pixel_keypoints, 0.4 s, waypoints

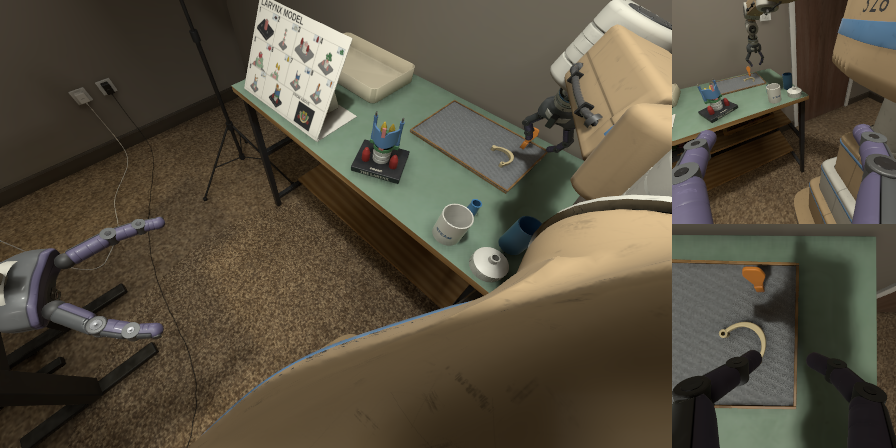R 546 -219 729, 26 32 91, 65 64 -41, 42, tips 0 -29 145, 0 29 147. L -235 61 347, 92 -9 39, 29 83 -48, 126, tips 0 75 146, 0 -74 147. Base. Camera 617, 0 -54 -84

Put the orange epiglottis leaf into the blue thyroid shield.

R725330493690366497715386492t500500500i500500500 L185599496312660497316501497 B522465500
